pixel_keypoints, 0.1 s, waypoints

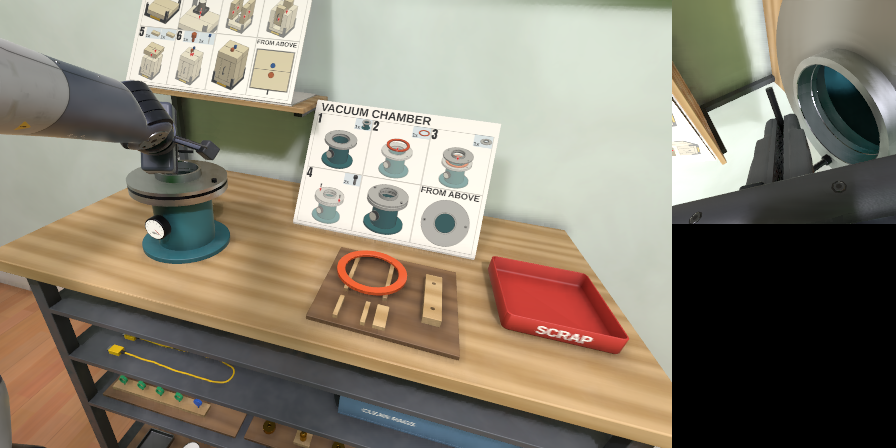R -316 -141 662, -25 0 97, 2 100 1, 4. Base. Camera 405, 8 -87 -48

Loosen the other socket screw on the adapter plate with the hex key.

R326367513336381507337396507 B500500500
